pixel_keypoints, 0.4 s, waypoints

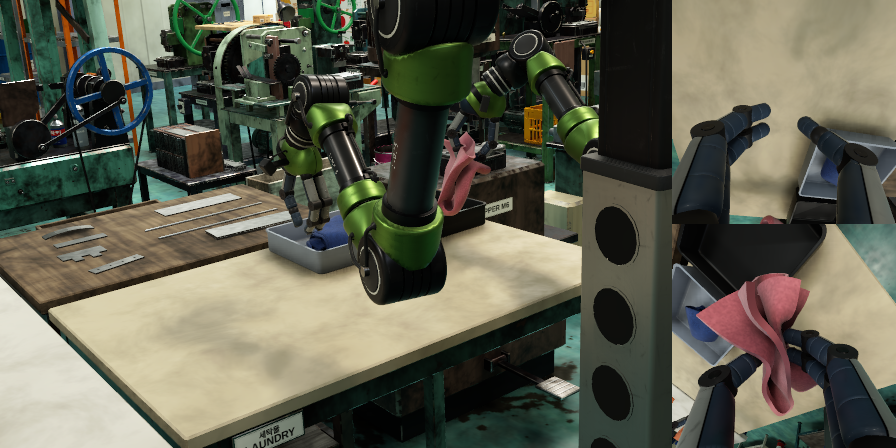R 272 -137 1722, -19 93 31, 98 22 -4, 8, tips 0 -18 146, 12 8 147, -12 8 147. L -54 -6 1484, 7 95 30, -62 -19 76, 28, tips 0 23 145, 12 -22 147, -12 -22 147. Base. Camera 581, -7 -95 -29

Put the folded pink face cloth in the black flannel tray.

R602303554581373567588379563t500521491i500487494m500485493 L463395500460490502478499499t500500500i500500500m500500500 B500500500
